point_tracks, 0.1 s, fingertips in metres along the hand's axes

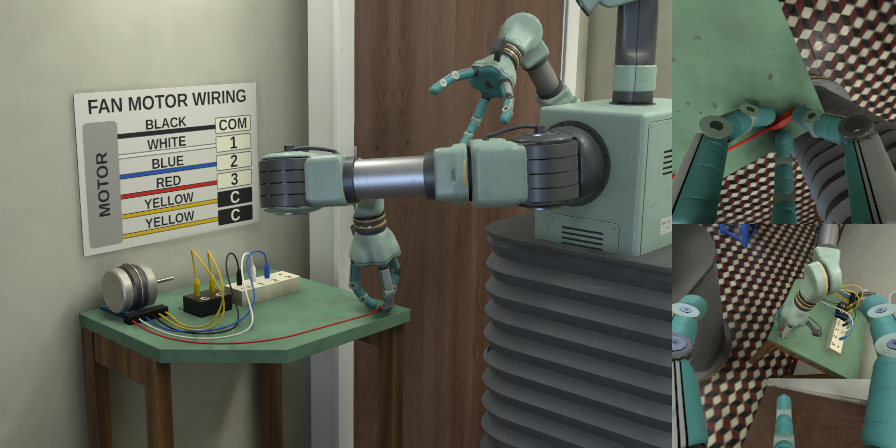R 249 -202 1723, -50 75 -43, -73 -10 68, 142, tips 0 -82 147, 71 41 147, -71 41 147. L 87 145 1712, 15 91 38, 65 -38 65, 20, tips 0 18 146, 16 -9 146, -16 -9 146. Base. Camera 534, 0 -98 -22
0: (494.4, 72.9, 1.775)
1: (503.8, 116.8, 1.669)
2: (432.6, 115.0, 1.778)
3 thumb: (0.000, -0.082, 0.147)
4 index: (0.071, 0.041, 0.147)
5 middle: (-0.071, 0.041, 0.147)
10: (372.4, 242.4, 1.666)
11: (387.7, 295.5, 1.725)
12: (374.5, 304.9, 1.699)
13 thumb: (0.000, 0.018, 0.146)
14 index: (0.016, -0.009, 0.146)
15 middle: (-0.016, -0.009, 0.146)
base: (0.000, 0.000, 0.000)

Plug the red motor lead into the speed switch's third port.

0: (494.3, 73.0, 1.776)
1: (503.7, 116.9, 1.669)
2: (432.5, 115.1, 1.778)
10: (373.0, 242.8, 1.669)
11: (388.9, 295.4, 1.728)
12: (375.7, 305.0, 1.702)
13 thumb: (0.000, 0.018, 0.147)
15 middle: (-0.015, -0.009, 0.146)
